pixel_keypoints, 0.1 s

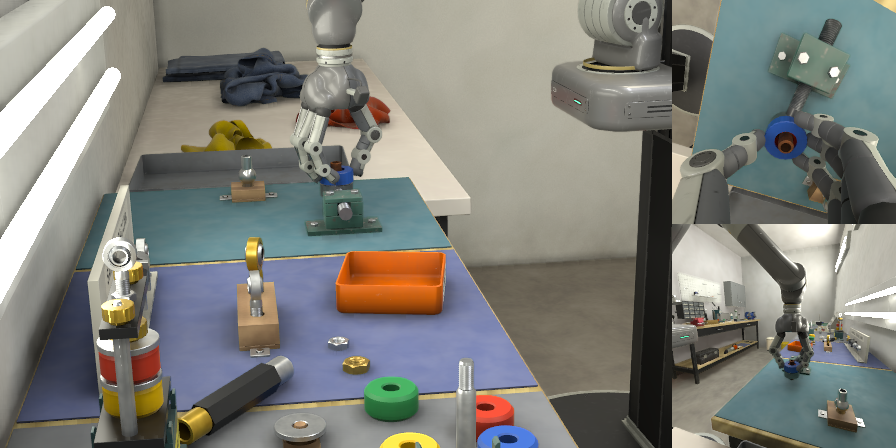R 2 -98 1900, 2 95 30, -91 15 -39, 51, tips 0 -36 176, 30 21 176, 0 39 179, -30 24 177. Camera 1399, -3 -96 -29

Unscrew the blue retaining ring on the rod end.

R498308501510407504489417497t500531488i500491497m500476494r500487495
